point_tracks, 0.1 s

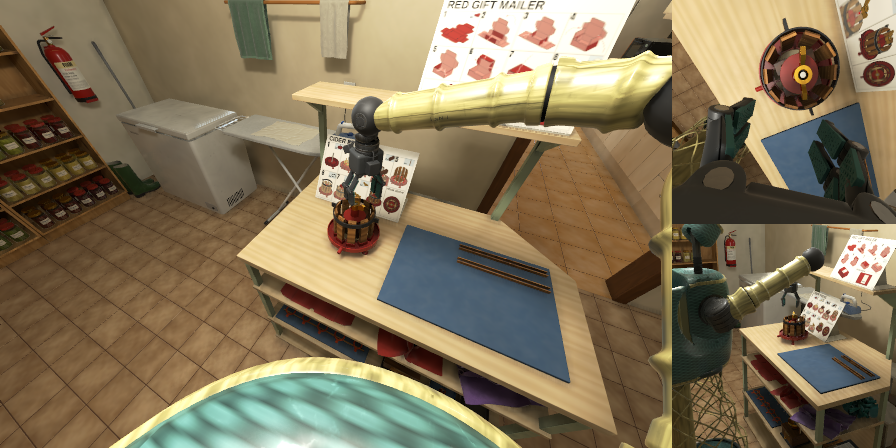R 83 -92 720, 1 73 69, 92 -28 28, 80. Base. Camera 713, 0 -72 -69
0: (364.9, 157.7, 0.638)
1: (347.2, 197.4, 0.706)
2: (376.0, 189.5, 0.734)
base: (0.000, 0.000, 0.000)

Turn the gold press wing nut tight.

done
